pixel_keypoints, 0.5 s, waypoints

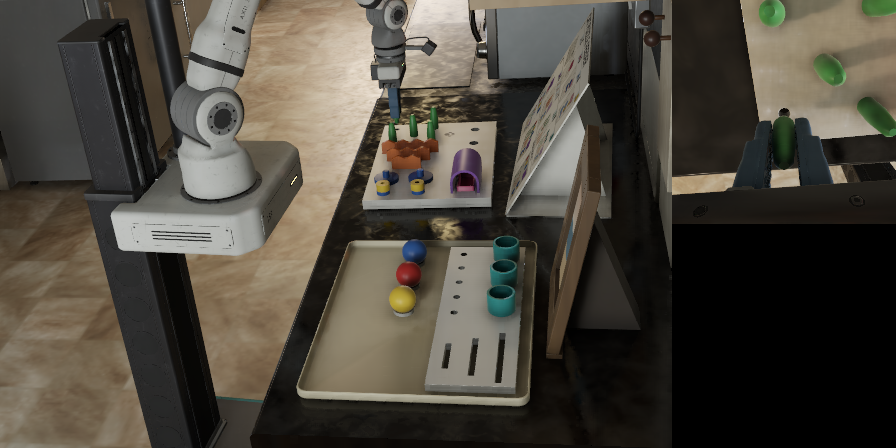R 132 -252 2244, 11 87 47, -17 49 -86, 16. Base. Camera 939, -11 -87 -48

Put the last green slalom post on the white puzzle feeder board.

R554259502559333499558338505
